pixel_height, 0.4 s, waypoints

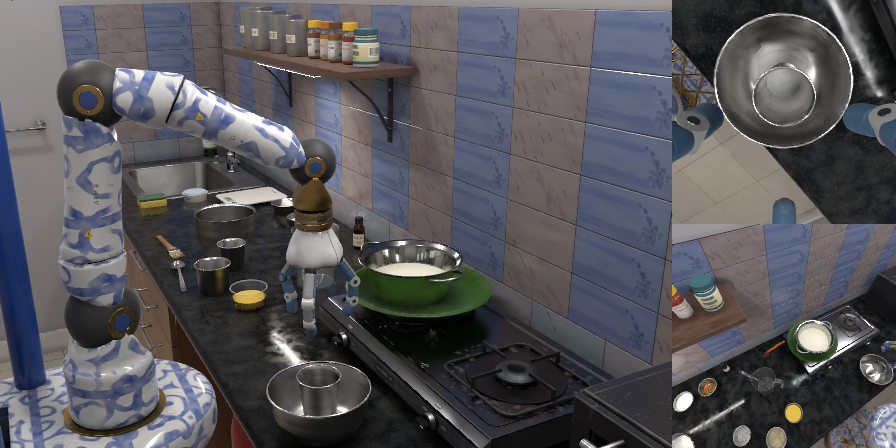R -41 499 1048, 0 100 0, 78 0 -63, 87, tips 0 -52 147, 45 26 147, -45 26 147. Camera 713, -1 31 95, 100 2 0

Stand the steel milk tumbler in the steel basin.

done
